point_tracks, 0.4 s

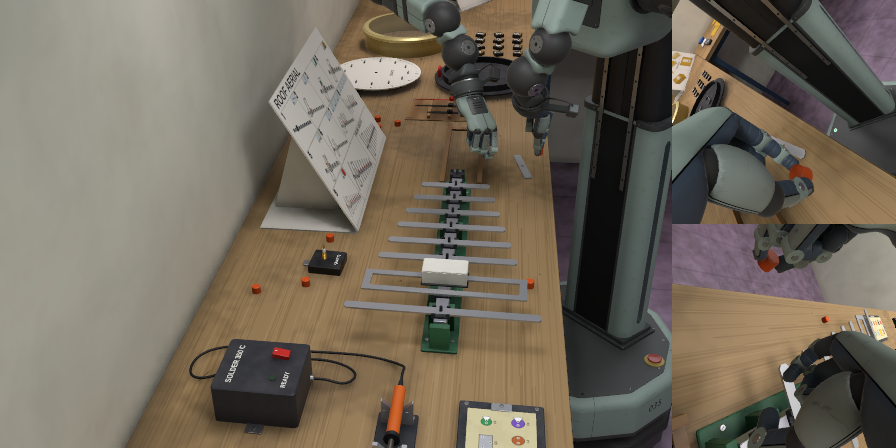R 281 -136 1667, -3 85 53, 35 51 -79, 17, tips 14 19 90, 14 60 91, 6 37 62, -8 34 55. L 386 -146 1617, 4 86 51, -41 48 -78, 4, tips 13 -28 104, 13 -50 105, 6 -38 53, -8 -36 47. Base. Camera 1638, -5 -86 -51
0: (485.8, 97.2, 1.603)
1: (473.8, 149.7, 1.681)
2: (482.8, 158.0, 1.652)
3: (0.014, 0.019, 0.090)
4: (0.014, 0.060, 0.091)
5: (0.006, 0.037, 0.062)
6: (-0.008, 0.034, 0.055)
10: (543.2, 86.7, 1.556)
11: (536.7, 148.6, 1.608)
12: (539.5, 143.6, 1.626)
13: (0.013, -0.028, 0.104)
14: (0.013, -0.050, 0.105)
15: (0.006, -0.038, 0.053)
16: (-0.008, -0.036, 0.047)
base: (0.000, 0.000, 0.000)

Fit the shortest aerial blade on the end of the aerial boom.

0: (507.3, 84.8, 1.653)
1: (493.0, 138.4, 1.725)
2: (509.3, 143.2, 1.705)
6: (-0.008, 0.034, 0.056)
10: (543.3, 86.7, 1.556)
11: (537.0, 148.3, 1.610)
12: (539.4, 144.0, 1.625)
13: (0.015, -0.037, 0.102)
14: (0.014, -0.042, 0.102)
15: (0.006, -0.037, 0.054)
16: (-0.008, -0.035, 0.047)
